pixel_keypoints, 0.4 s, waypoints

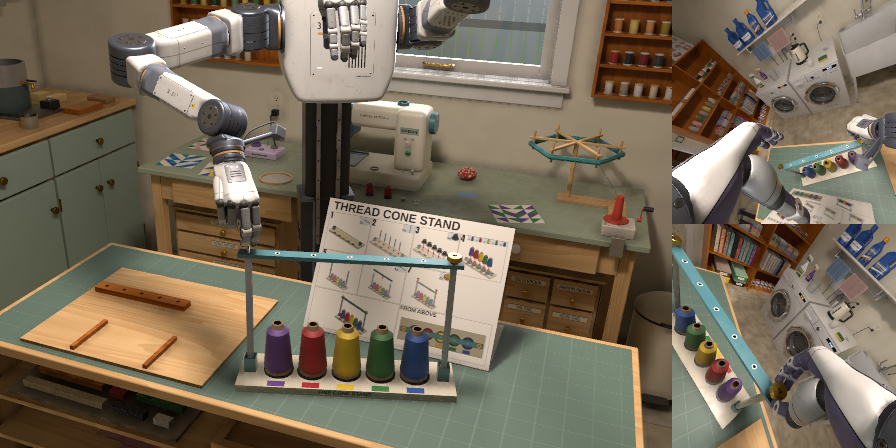R -166 23 1264, -2 92 40, 34 38 -86, 19, tips 15 28 124, 24 63 126, 6 60 125, -10 43 55, -22 42 51. L -6 -321 1240, -2 92 40, -17 -40 90, 96, tips 15 12 123, 21 -106 124, 4 -106 125, -13 -107 122, -28 -104 102. Base. Camera 840, 2 -92 -40

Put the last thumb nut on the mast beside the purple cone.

R408429499409516494411524504t501509498i499495499m500496498r500500500l500500500 L497138500 B500500500
